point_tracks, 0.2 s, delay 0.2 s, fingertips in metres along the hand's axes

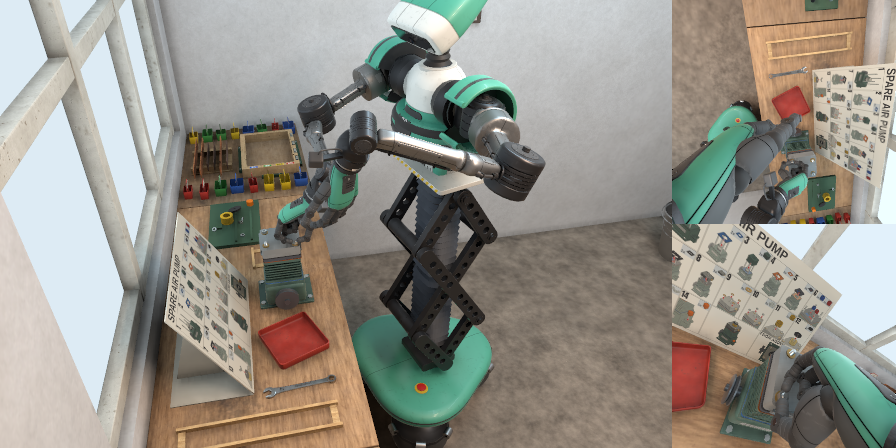R -108 51 1475, 4 83 55, -100 1 6, 2, tips 18 34 106, 19 57 108, 7 45 63, -10 43 56, -22 42 51. L -54 -61 1178, -62 0 78, -27 -94 -22, 10, tips 69 -88 87, 29 -109 120, 5 -116 127, -18 -110 121, -41 -93 104. Base. Camera 1057, -4 -83 -56
0: (290.1, 203.7, 1.408)
1: (297.9, 242.6, 1.474)
2: (289.5, 242.6, 1.476)
3 thumb: (0.018, 0.034, 0.106)
4 index: (0.019, 0.057, 0.108)
5 middle: (0.007, 0.045, 0.063)
6 ring: (-0.010, 0.043, 0.056)
7 little: (-0.022, 0.042, 0.051)
10: (345.5, 191.2, 1.084)
11: (307.0, 186.9, 1.174)
12: (311.0, 200.5, 1.181)
13 thumb: (0.069, -0.088, 0.087)
14 index: (0.029, -0.109, 0.120)
15 middle: (0.005, -0.116, 0.127)
16 ring: (-0.018, -0.110, 0.121)
17 little: (-0.041, -0.093, 0.104)
base: (0.000, 0.000, 0.000)

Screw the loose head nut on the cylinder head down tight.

0: (289.3, 204.1, 1.408)
1: (297.6, 241.5, 1.479)
2: (288.8, 244.0, 1.471)
3 thumb: (0.018, 0.032, 0.106)
4 index: (0.019, 0.059, 0.108)
5 middle: (0.007, 0.044, 0.063)
6 ring: (-0.011, 0.043, 0.056)
7 little: (-0.021, 0.041, 0.052)
10: (345.7, 190.9, 1.084)
11: (307.2, 186.7, 1.175)
12: (311.2, 200.1, 1.181)
13 thumb: (0.068, -0.087, 0.087)
14 index: (0.029, -0.110, 0.120)
15 middle: (0.005, -0.117, 0.127)
17 little: (-0.041, -0.093, 0.105)
